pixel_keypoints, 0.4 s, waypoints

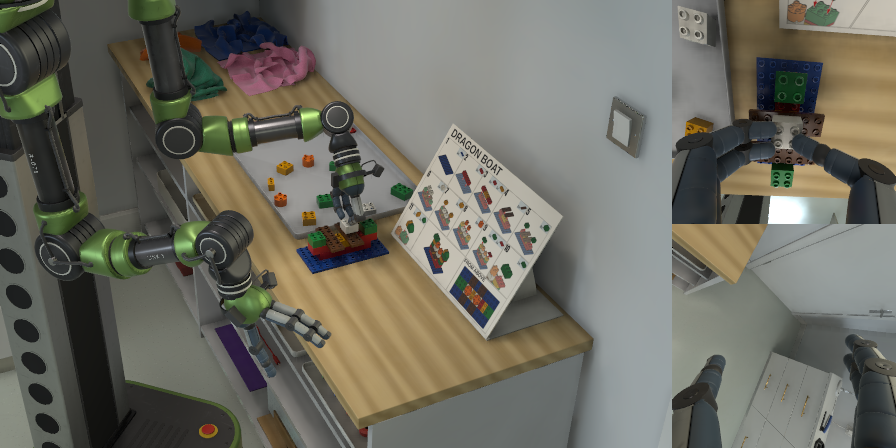R -72 219 1696, 68 72 11, 60 -47 -64, 126, tips 0 -75 146, 12 74 147, -12 74 147. L 29 -7 2266, 0 83 56, 39 51 -76, 15, tips 0 16 129, 12 -16 131, -12 -15 131. Base. Camera 2106, 0 -83 -56

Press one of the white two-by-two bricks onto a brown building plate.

R409616500433715500482665500i500500500m500500500 L512430501514500504510493499t500494497i500505498m500505498 B500500500
